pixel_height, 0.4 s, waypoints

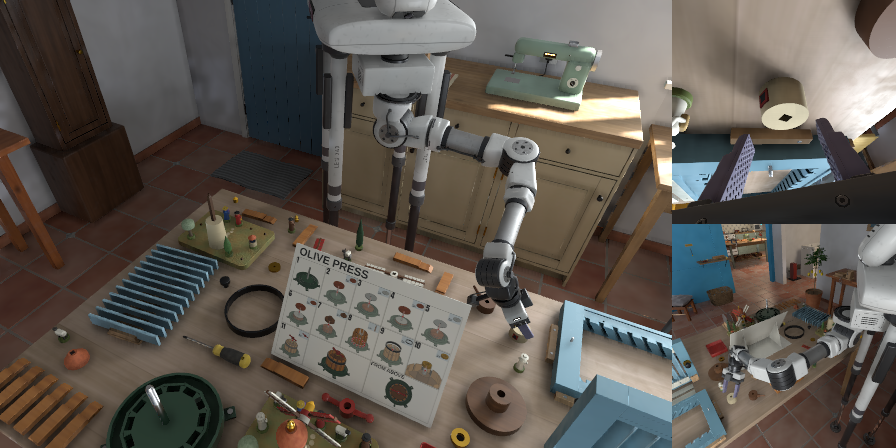R 504 913 697, 56 83 0, 0 0 100, 61. Base. Camera 972, 1 64 77, 100 -2 0

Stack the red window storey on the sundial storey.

R518330020500507500500 B500500500
